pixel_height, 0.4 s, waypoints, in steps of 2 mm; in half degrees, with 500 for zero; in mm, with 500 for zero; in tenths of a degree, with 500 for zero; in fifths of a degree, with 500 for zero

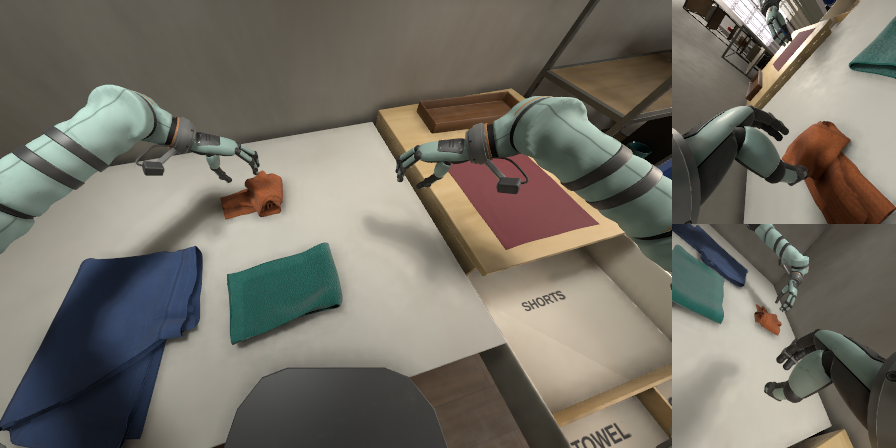R 156 341 324, -25 96 8, -91 -26 31, 30, tips 12 18 104, 18 61 105, 3 61 105. L -218 373 374, 13 99 5, -94 14 -32, 50, tips 13 -8 104, 18 -71 105, 4 -70 105. Base. Head 0 42. Camera 1233, 0 84 54, 100 0 0

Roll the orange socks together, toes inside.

R411179446500500500499t500500500i500500500m500500500 L257172426490506533501t500501500m500500499 B500500500
